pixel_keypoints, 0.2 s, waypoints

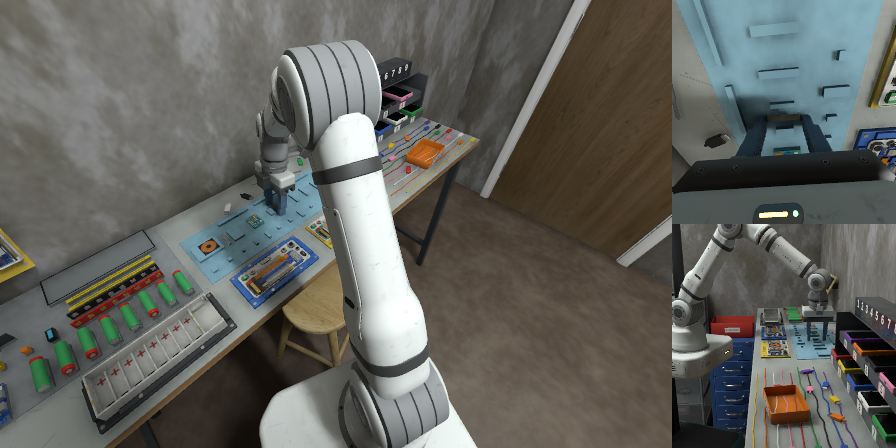R -169 -50 790, -12 76 64, 71 51 -48, 48. Camera 557, 0 -68 -73

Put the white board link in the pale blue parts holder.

R437412491428457499448481485
